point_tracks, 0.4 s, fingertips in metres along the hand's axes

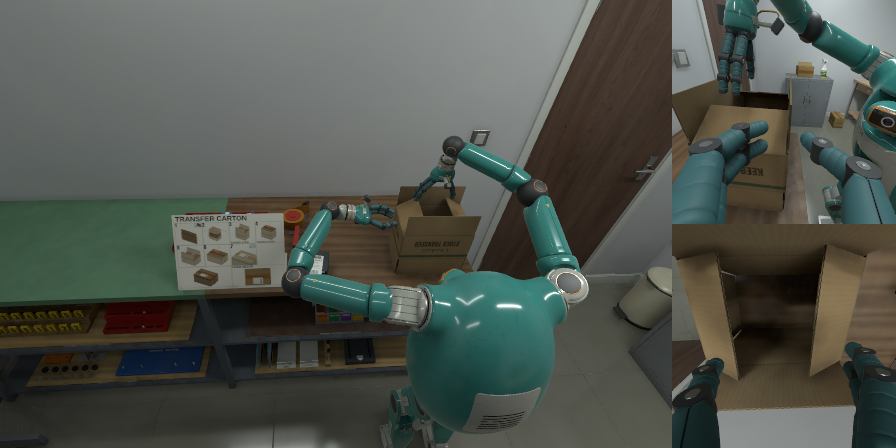R 387 -110 1375, -7 67 74, -99 1 -10, 126, tips 0 -76 145, 12 74 147, -12 74 147. L 205 -20 1293, 97 12 23, 9 67 -74, 35, tips 0 27 146, 12 -25 146, -12 -26 147. Base. Camera 1135, 4 -75 -66
0: (442.4, 171.3, 1.286)
1: (451.2, 194.9, 1.383)
2: (415.4, 195.2, 1.368)
3 thumb: (0.000, -0.076, 0.145)
4 index: (0.012, 0.074, 0.147)
5 middle: (-0.012, 0.074, 0.147)
10: (359.6, 213.4, 1.265)
11: (392.0, 222.4, 1.273)
12: (388.9, 212.7, 1.313)
13 thumb: (0.000, 0.027, 0.146)
14 index: (0.012, -0.025, 0.146)
15 middle: (-0.012, -0.026, 0.147)
base: (0.000, 0.000, 0.000)

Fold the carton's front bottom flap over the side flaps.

0: (441.3, 184.0, 1.343)
1: (450.7, 206.6, 1.435)
2: (415.8, 206.6, 1.424)
3 thumb: (0.000, -0.075, 0.145)
4 index: (0.012, 0.073, 0.147)
10: (376.8, 215.1, 1.269)
11: (408.9, 225.0, 1.274)
12: (405.8, 215.0, 1.314)
15 middle: (-0.012, -0.025, 0.147)
